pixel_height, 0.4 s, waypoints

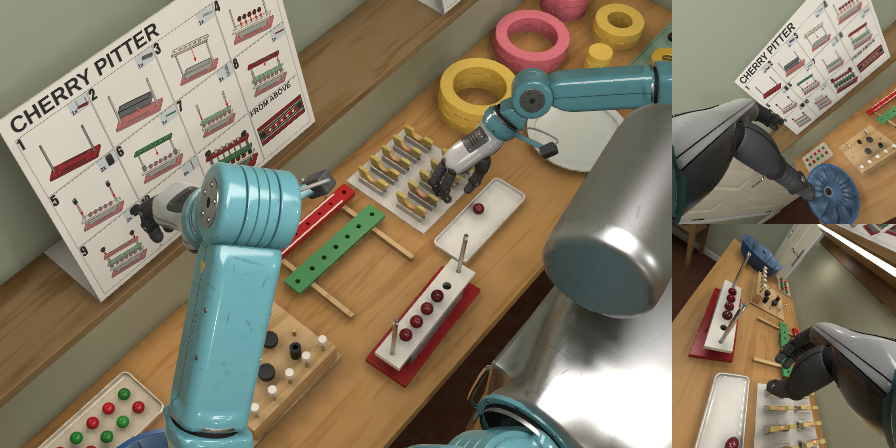R 214 1234 948, -7 100 -3, -93 -7 -36, 29, tips 15 25 125, 24 69 125, 6 69 125. L -140 766 502, 0 100 0, 76 0 -65, 96, tips 15 12 123, 21 -106 124, 4 -106 125. Base. Camera 1383, 0 82 58, 100 0 0

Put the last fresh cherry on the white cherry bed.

R480194052501451500501t500499500m500499500 L201256617
